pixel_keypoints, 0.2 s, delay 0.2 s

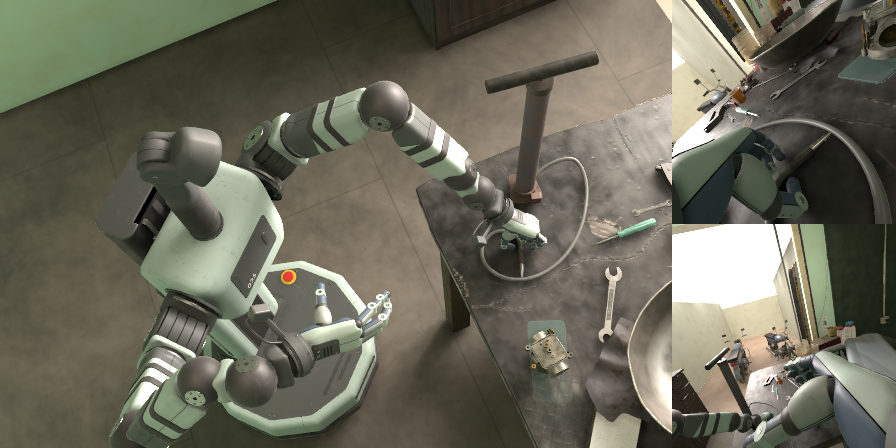R 24 103 1207, 27 -66 71, 96 14 -24, 81, tips 13 -10 103, 18 89 104, 3 90 105, -11 90 102. L 400 54 1762, 12 60 79, -99 -1 15, 15, tips 14 -20 90, 14 -59 91, 5 -37 62, -8 -34 56. Camera 2584, -15 -38 -91

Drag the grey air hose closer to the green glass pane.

R493696500483595500548610500 L687485500677536500690536500t501497500i501507500m500500499r500500500
